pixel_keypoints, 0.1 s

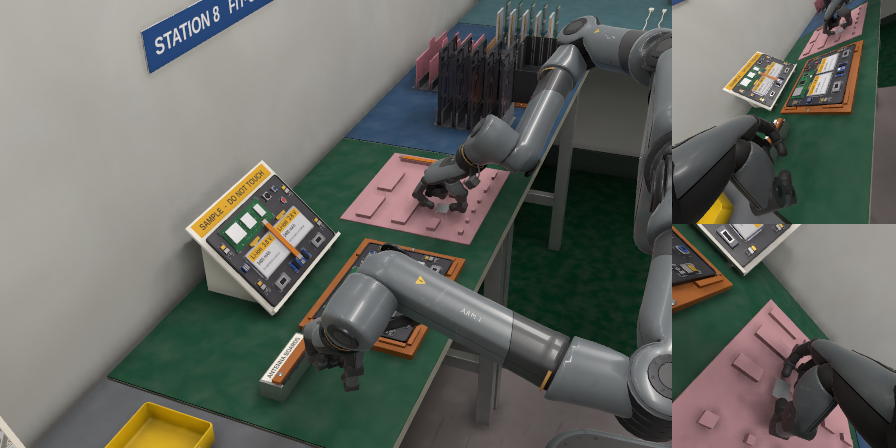R 222 -34 1650, 14 74 66, -85 -25 46, 17, tips 17 23 107, 26 69 109, 6 43 75, -13 40 67. L 8 218 1143, 5 84 54, 42 47 -78, 9, tips 17 -28 107, 26 -64 109, 6 -44 74, -13 -40 66. Base. Camera 869, -5 -85 -53

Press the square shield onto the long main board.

R602408500614479499596471501t500500500i500500500m500500499r500500500 L500626500510735499499713502t500500500i500500500m500500500r500500500 B500500500
